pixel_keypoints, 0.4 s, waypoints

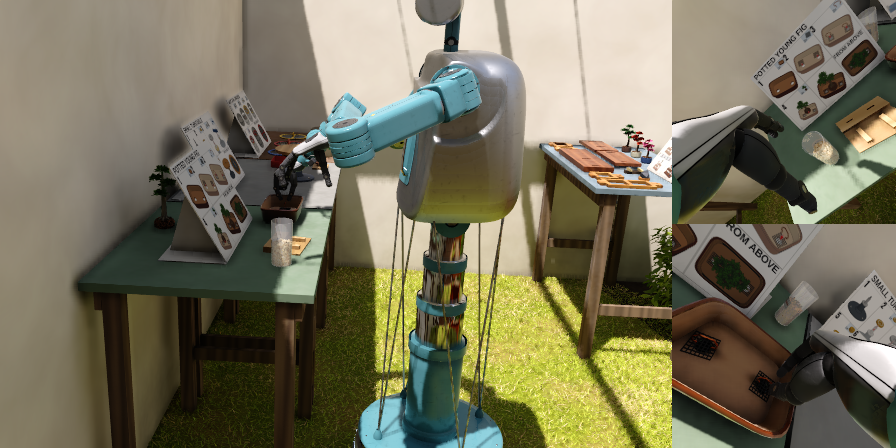R -176 -93 2337, -4 95 30, -99 -8 14, 5, tips 15 33 125, 16 61 125, 7 44 74. L -78 -112 1793, -4 95 30, 100 5 -4, 96, tips 15 12 123, 21 -106 124, 4 -106 125. Base. Camera 678, 4 -95 -30

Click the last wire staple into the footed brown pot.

R449408499450460499446459499t500499500i499500501m500500500 L471368500 B500500500
